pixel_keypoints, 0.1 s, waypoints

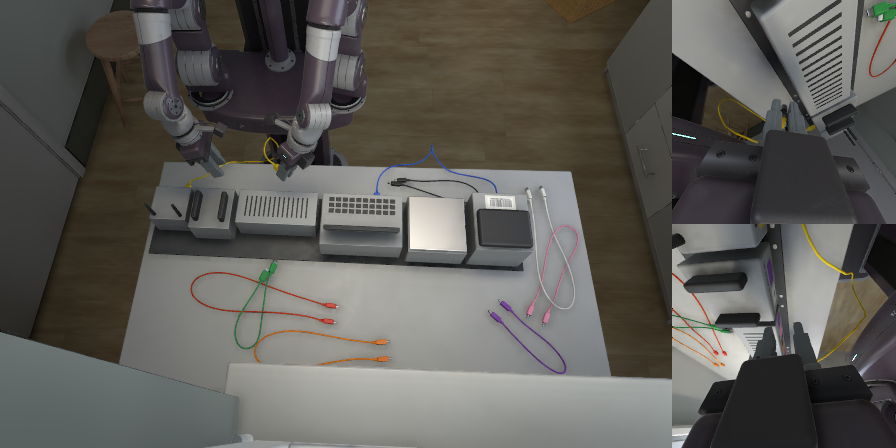R -301 -145 1161, 31 49 81, -2 -85 52, 28. L -132 -132 1174, -38 48 79, -60 52 -60, 11. Base. Camera 1139, -2 -41 -91

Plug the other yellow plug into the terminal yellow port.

R355369493384426490384405493 L463385492442430492448426486 B500500500
